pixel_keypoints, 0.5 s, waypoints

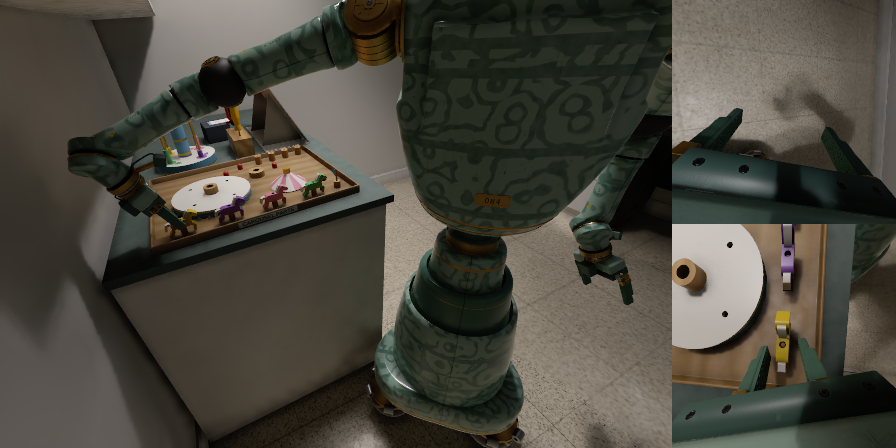R -392 -9 749, 37 57 74, 68 37 -63, 40. L 772 187 879, 46 84 29, 13 26 -96, 110. Base. Camera 1233, -6 -83 -55

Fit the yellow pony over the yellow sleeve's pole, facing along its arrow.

R299449504336490503345503504 L758545500 B500500500
